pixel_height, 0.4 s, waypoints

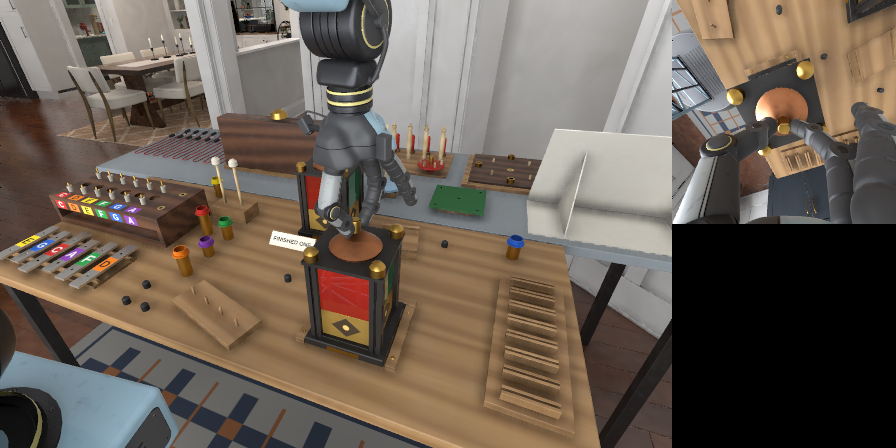R 19 299 495, 3 100 5, 71 -6 70, 15, tips 0 -20 175, 30 96 176, 0 18 178, -30 106 171. Base. Camera 541, -2 53 85, 100 4 0

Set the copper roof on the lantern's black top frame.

R354171324500500500510t500494500i500512493m500507499r500507495 B500500500
